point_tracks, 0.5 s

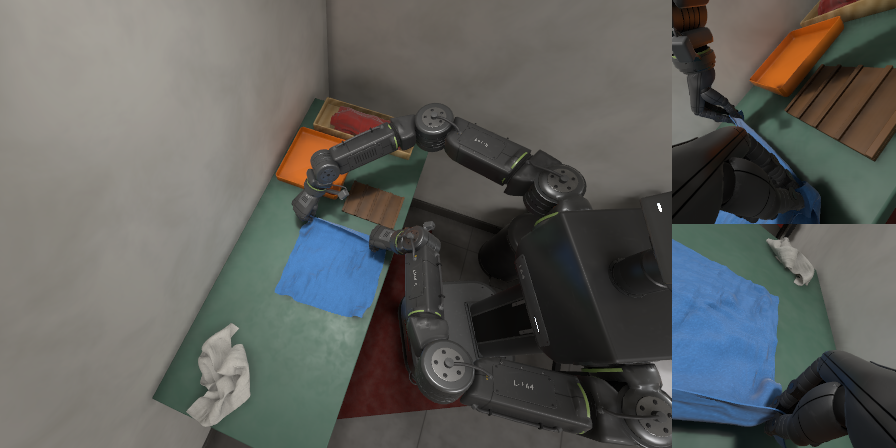R -80 -21 1025, 6 33 94, -73 66 -18, 0, tips 13 33 105, 19 41 105, 7 41 107, -10 38 102, -23 40 92. L 133 55 990, -1 39 92, 81 54 -22, 0, tips 15 -33 106, 17 -44 106, 7 -42 107, -11 -38 102, -23 -40 92. Base. Camera 1783, -1 -39 -92
0: (302.9, 200.7, 0.912)
1: (311.4, 214.1, 1.026)
2: (306.6, 218.4, 1.023)
3: (0.013, 0.033, 0.105)
4: (0.019, 0.041, 0.105)
5: (0.007, 0.041, 0.107)
6: (-0.010, 0.038, 0.102)
7: (-0.023, 0.040, 0.092)
10: (385.7, 226.0, 0.880)
11: (382.7, 243.3, 0.988)
12: (377.0, 239.6, 0.992)
13: (0.015, -0.033, 0.106)
14: (0.017, -0.044, 0.106)
15: (0.007, -0.042, 0.107)
16: (-0.011, -0.038, 0.102)
17: (-0.023, -0.040, 0.092)
base: (0.000, 0.000, 0.000)

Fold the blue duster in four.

0: (296.7, 208.2, 0.883)
1: (306.6, 221.0, 0.998)
2: (301.7, 225.5, 0.994)
3: (0.015, 0.057, 0.095)
4: (0.016, 0.028, 0.099)
5: (0.004, 0.033, 0.102)
10: (382.9, 232.8, 0.856)
11: (380.8, 249.7, 0.964)
12: (374.8, 246.0, 0.968)
13: (0.015, -0.059, 0.094)
14: (0.016, -0.030, 0.100)
15: (0.004, -0.033, 0.101)
